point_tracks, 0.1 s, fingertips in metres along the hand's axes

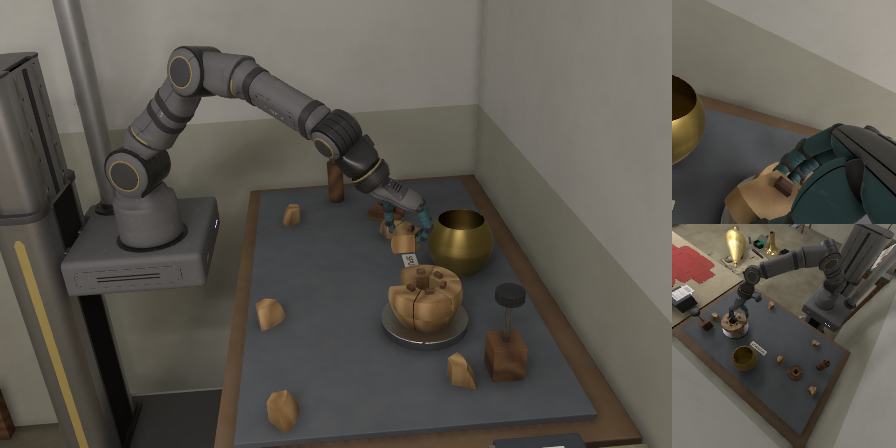R 124 12 1109, 12 75 65, 89 21 -40, 37, tips 13 11 105, 18 61 105, 4 61 105. Base. Camera 694, -5 -89 -46
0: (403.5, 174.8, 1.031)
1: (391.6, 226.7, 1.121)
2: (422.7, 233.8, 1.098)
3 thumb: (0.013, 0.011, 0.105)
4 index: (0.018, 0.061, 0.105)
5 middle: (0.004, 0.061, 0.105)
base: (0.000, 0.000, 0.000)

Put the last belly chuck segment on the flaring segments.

0: (397.6, 187.6, 1.001)
1: (389.0, 241.0, 1.088)
2: (412.9, 246.0, 1.072)
3 thumb: (0.014, 0.023, 0.103)
4 index: (0.017, 0.054, 0.104)
5 middle: (0.004, 0.058, 0.104)
